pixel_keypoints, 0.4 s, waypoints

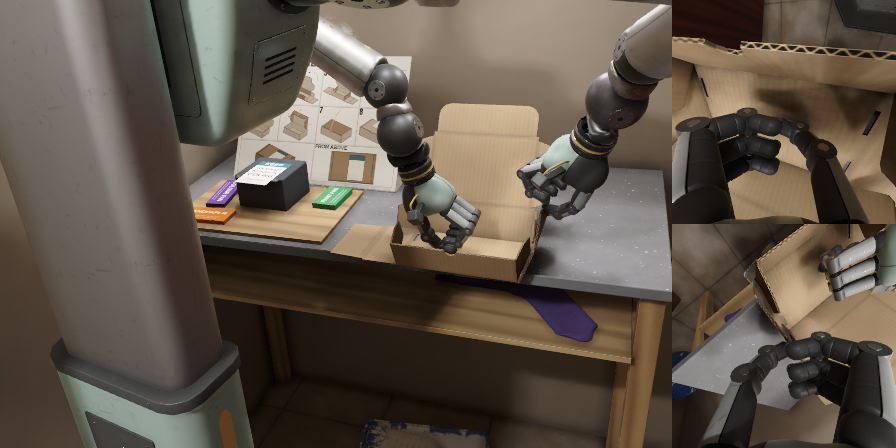R 344 -27 1035, -10 58 81, -62 -67 40, 0, tips 0 -1 145, 23 11 109, 0 11 108, -23 11 108. L 204 44 1156, 42 83 36, -82 18 55, 0, tips 0 -1 143, 23 -11 108, 0 -12 108, -23 -11 108. Base. Camera 594, -9 -89 -45

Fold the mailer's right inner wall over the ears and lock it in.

R735388521708472515698460514t500502499i500500500m500501500r500500500 L587459506601546512621542502t500528509i500500500m500500500r500500500 B500500500
